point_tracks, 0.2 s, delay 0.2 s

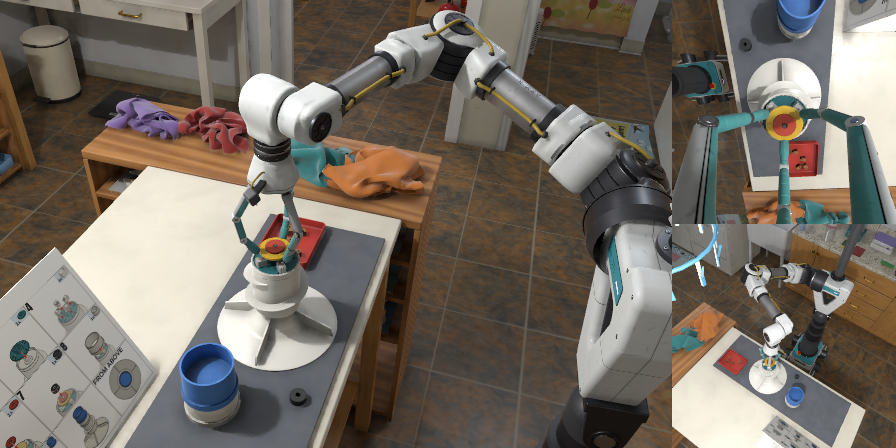R -109 42 1152, -4 77 64, -65 -50 57, 52, tips 0 -32 199, 28 17 199, -28 16 199. Base. Camera 979, 4 -77 -63
0: (272.9, 192.8, 1.076)
1: (286.6, 256.5, 1.131)
2: (263.0, 235.8, 1.173)
3: (0.000, -0.032, 0.199)
4: (0.028, 0.017, 0.199)
5: (-0.028, 0.016, 0.199)
base: (0.000, 0.000, 0.000)

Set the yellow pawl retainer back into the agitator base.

0: (273.1, 197.3, 1.081)
1: (284.3, 258.3, 1.141)
2: (265.5, 241.7, 1.174)
3: (0.000, -0.023, 0.197)
4: (0.015, 0.009, 0.196)
5: (-0.015, 0.009, 0.196)
